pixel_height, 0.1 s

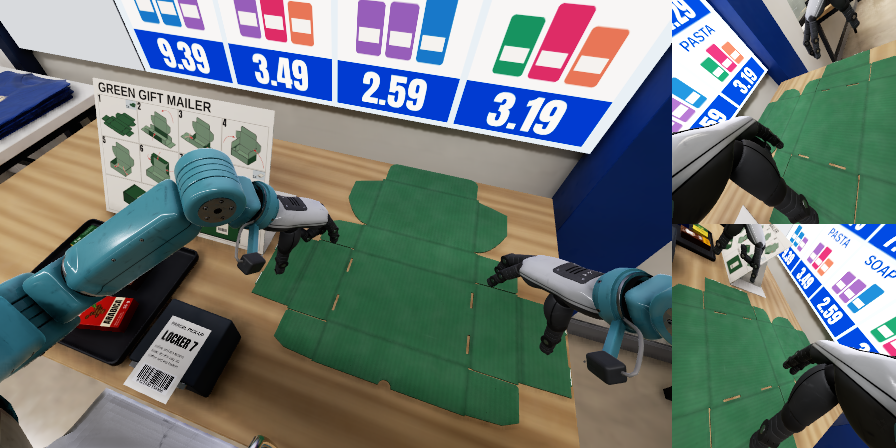R 271 448 211, 0 100 0, -33 0 94, 96, tips 15 -9 124, 21 102 125, 4 103 125. L -45 451 318, 2 100 1, -82 2 -57, 65, tips 15 9 124, 15 -98 126, 6 -43 74. Base. Head 19 50. Camera 595, 0 77 64, 100 0 0

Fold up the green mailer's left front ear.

R504315130500483500479t500512500i500487500m500488500 L304261124501509498484t500488500i500512493m500500500 B500500500 E501500
